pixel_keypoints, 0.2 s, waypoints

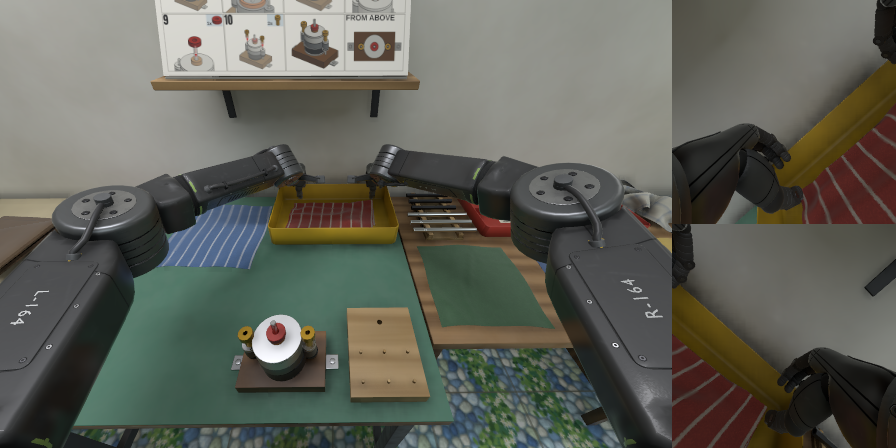R 99 -99 724, 0 57 82, 0 -82 57, 31, tips 12 17 104, 18 61 105, 3 61 105, -11 61 102, -23 62 92. L -100 -99 724, 0 57 82, 1 82 -57, 31, tips 12 -17 104, 18 -61 105, 3 -61 106, -11 -61 102, -23 -63 92. Base. Head 0 40. Camera 471, 0 -76 -65

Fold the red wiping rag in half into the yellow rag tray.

R542386424537453429535429440t500500500i500500500m500500500r500500500l500500500 L456387424462452433463432436t500500500i500500500m500501500r500500500l500501500 B500500500 E495501
